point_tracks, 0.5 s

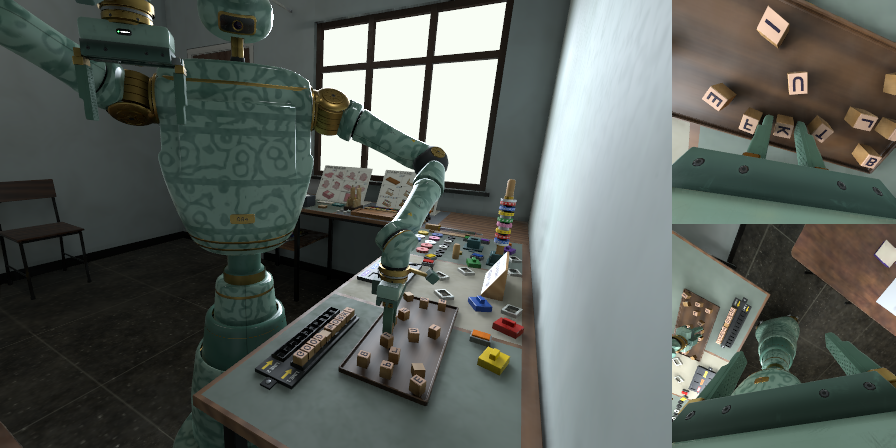R -304 -168 491, -4 97 25, -96 3 -27, 110. L 126 239 756, -4 97 25, -37 22 -90, 31. Base. Camera 437, 4 -97 -24
0: (127.6, 25.8, 0.461)
1: (183.2, 116.1, 0.508)
2: (87.3, 110.7, 0.473)
10: (392.3, 277.1, 0.726)
11: (385.7, 329.6, 0.733)
12: (390.5, 318.7, 0.779)
base: (0.000, 0.000, 0.000)

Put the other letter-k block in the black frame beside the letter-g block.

0: (127.5, 25.9, 0.461)
1: (183.2, 116.1, 0.508)
2: (87.2, 110.7, 0.473)
10: (391.8, 277.1, 0.726)
11: (386.3, 327.6, 0.742)
12: (389.4, 320.5, 0.772)
